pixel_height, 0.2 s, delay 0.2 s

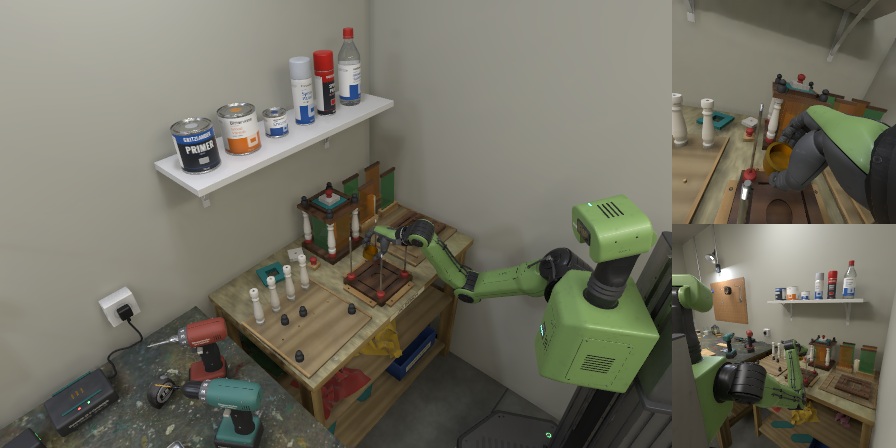R 77 910 1099, -46 89 6, -43 -28 86, 44, tips 15 17 124, 24 76 126, 6 76 125, -10 38 58. Base. Camera 1067, -3 58 81, 100 5 0

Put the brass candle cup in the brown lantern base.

R377265077490508481485t501518497i499491499m500491498r500500500 B500500500
